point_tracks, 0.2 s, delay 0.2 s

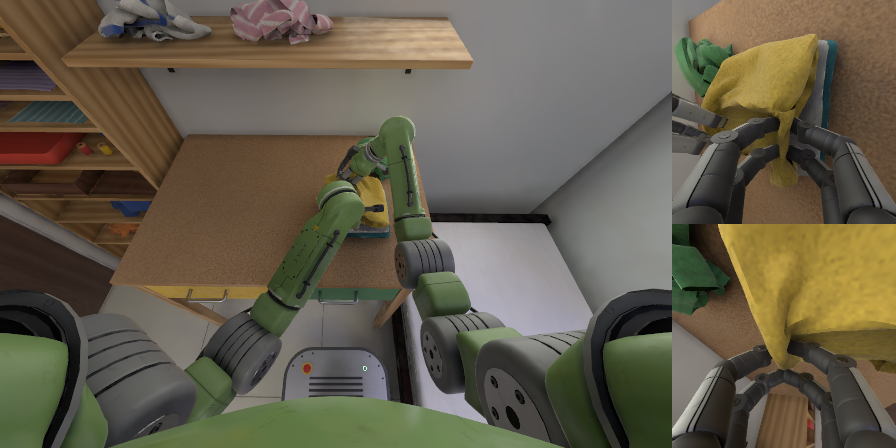R 29 -164 795, -47 20 86, -25 90 -35, 2, tips 19 -8 145, 18 9 144, -18 4 143, -18 -5 143. L 42 -32 722, 13 2 99, 2 100 -2, 1, tips 19 8 144, 18 -9 144, -18 -10 145, -18 8 144. Base. Head 0 57. Camera 1500, 0 -54 -84
0: (364.8, 157.2, 0.692)
1: (344.6, 170.2, 0.799)
2: (343.0, 175.7, 0.792)
3: (0.019, -0.008, 0.145)
4: (0.018, 0.009, 0.144)
5: (-0.018, 0.004, 0.143)
6: (-0.018, -0.005, 0.143)
10: (345.5, 209.3, 0.603)
11: (349.3, 215.7, 0.722)
12: (349.1, 208.7, 0.722)
13: (0.019, 0.008, 0.144)
14: (0.018, -0.009, 0.144)
15: (-0.018, -0.010, 0.145)
16: (-0.018, 0.008, 0.144)
base: (0.000, 0.000, 0.000)
head: (-0.001, 1.000)

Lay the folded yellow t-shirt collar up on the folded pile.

0: (363.4, 158.2, 0.696)
1: (341.5, 170.6, 0.799)
2: (340.1, 175.7, 0.792)
3: (0.018, 0.014, 0.133)
4: (0.018, -0.022, 0.125)
5: (-0.018, -0.021, 0.127)
6: (-0.018, 0.022, 0.126)
10: (344.3, 209.8, 0.603)
11: (346.2, 216.0, 0.722)
12: (346.0, 209.3, 0.723)
13: (0.019, -0.011, 0.133)
14: (0.018, 0.021, 0.126)
15: (-0.018, 0.022, 0.125)
16: (-0.018, -0.022, 0.125)
